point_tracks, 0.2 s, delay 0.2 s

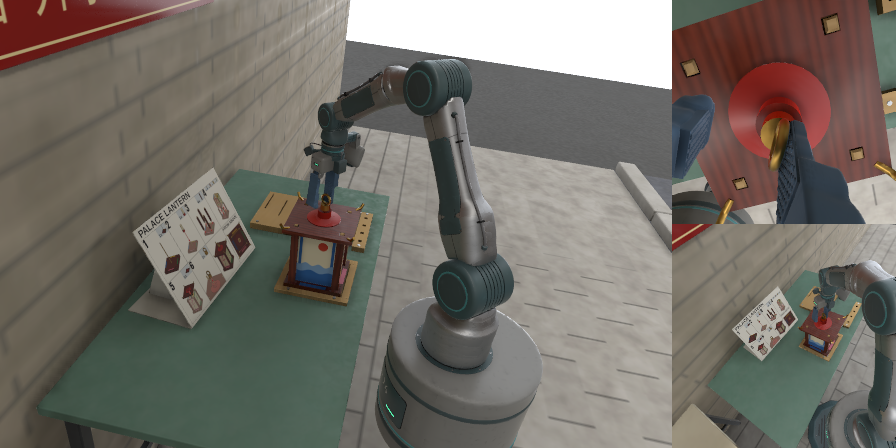R -26 -73 1482, -11 85 52, 68 -32 66, 50. Base. Camera 985, 11 -85 -51
0: (330.2, 159.6, 1.420)
1: (317.4, 201.2, 1.459)
2: (334.3, 194.3, 1.505)
base: (0.000, 0.000, 0.000)

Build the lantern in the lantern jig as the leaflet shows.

0: (328.0, 156.8, 1.436)
1: (325.2, 200.6, 1.469)
2: (322.5, 189.0, 1.528)
